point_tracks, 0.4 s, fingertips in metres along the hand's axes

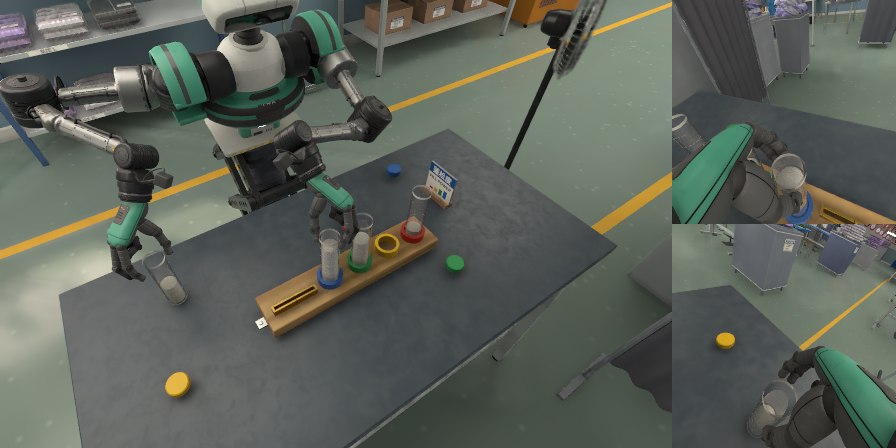R -389 81 776, 25 74 62, -55 64 -54, 61, tips 15 9 125, 24 84 125, 6 85 126, -10 40 66, -21 39 59. L -11 32 773, -12 92 37, -97 -19 17, 37, tips 15 -20 124, 24 -72 126, 6 -71 125, -10 -43 56, -22 -42 51. Base. Camera 786, 0 -66 -75
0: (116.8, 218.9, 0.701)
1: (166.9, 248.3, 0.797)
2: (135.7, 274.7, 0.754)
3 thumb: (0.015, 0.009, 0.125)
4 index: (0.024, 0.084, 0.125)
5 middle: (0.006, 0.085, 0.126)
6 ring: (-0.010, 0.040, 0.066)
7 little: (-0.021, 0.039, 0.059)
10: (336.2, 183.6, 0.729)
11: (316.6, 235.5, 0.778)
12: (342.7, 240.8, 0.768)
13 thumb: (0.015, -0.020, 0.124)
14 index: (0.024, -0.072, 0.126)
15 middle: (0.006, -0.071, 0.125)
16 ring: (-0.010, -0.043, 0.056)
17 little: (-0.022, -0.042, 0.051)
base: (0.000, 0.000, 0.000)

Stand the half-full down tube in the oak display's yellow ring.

0: (118.1, 220.1, 0.703)
1: (162.7, 253.8, 0.792)
2: (142.7, 270.8, 0.764)
3 thumb: (0.015, 0.024, 0.125)
4 index: (0.024, 0.070, 0.126)
5 middle: (0.006, 0.071, 0.126)
10: (337.1, 184.3, 0.729)
11: (316.0, 235.4, 0.779)
12: (343.6, 241.6, 0.769)
13 thumb: (0.015, -0.018, 0.124)
14 index: (0.024, -0.074, 0.126)
15 middle: (0.006, -0.073, 0.125)
